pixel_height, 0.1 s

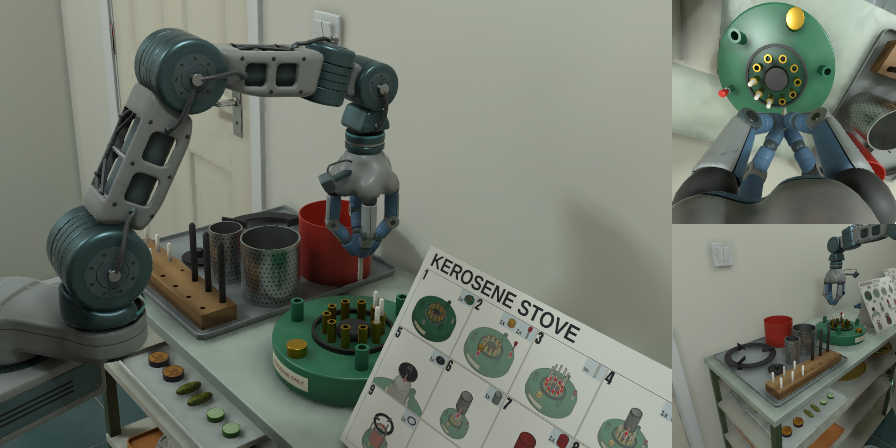R 49 561 1213, 0 100 0, -17 0 98, 3, tips 0 -10 157, 11 0 157, 0 12 157, -11 0 157. Camera 752, 1 40 92, 100 -2 0

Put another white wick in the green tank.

R363255173500500499497t500508496i485500492m500486492r516500491
